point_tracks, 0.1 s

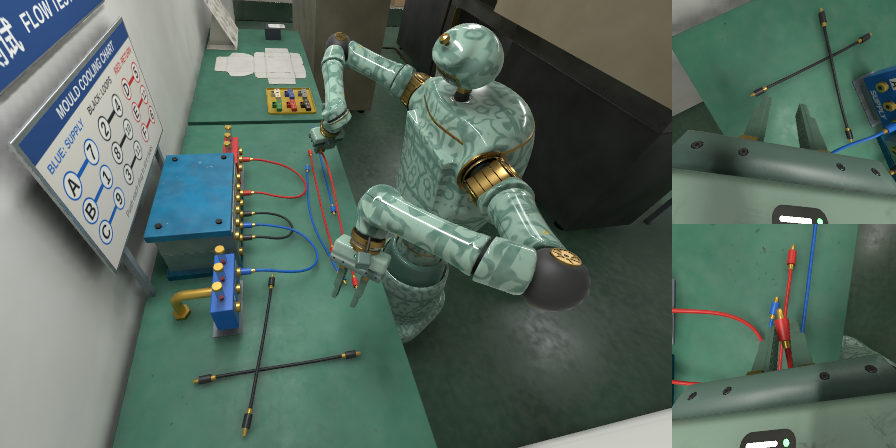R -59 -277 1135, -29 28 91, 88 -30 37, 17. L 20 153 655, -30 88 36, -88 -40 26, 34. Base. Camera 790, 9 -67 -74
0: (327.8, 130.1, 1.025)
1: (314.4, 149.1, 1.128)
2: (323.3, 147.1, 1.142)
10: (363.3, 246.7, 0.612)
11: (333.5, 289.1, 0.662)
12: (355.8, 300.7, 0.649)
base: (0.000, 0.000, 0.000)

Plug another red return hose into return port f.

0: (324.0, 118.3, 1.052)
1: (312.7, 137.6, 1.157)
2: (317.4, 136.5, 1.165)
10: (363.3, 246.6, 0.612)
11: (333.6, 289.0, 0.662)
12: (355.9, 300.6, 0.649)
